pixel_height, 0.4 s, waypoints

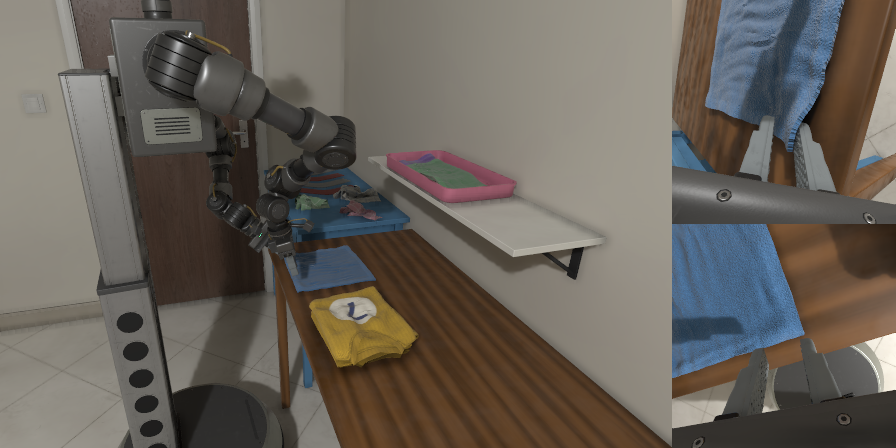R -122 619 1160, 24 96 13, 17 8 -98, 31. L -170 671 1377, 78 62 -5, -62 77 -18, 20. Base. Camera 699, 0 38 93, 100 -1 0

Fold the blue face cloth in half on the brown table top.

R295263095513549509500 L283250029500500500500 B500500500
